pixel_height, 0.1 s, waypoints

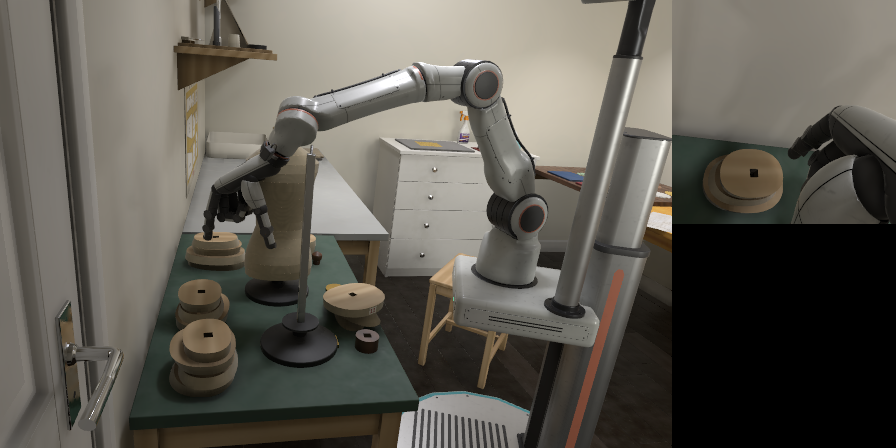R -187 398 1040, 6 100 -7, -94 8 32, 94, tips 21 -12 176, 21 145 177, 9 62 106, -14 57 94, -31 55 84. Base. Camera 608, 3 32 95, 100 -8 0

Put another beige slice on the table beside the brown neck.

R222251170503490504499t501499500i500500501m500500499r500500500l500500500 B500500500
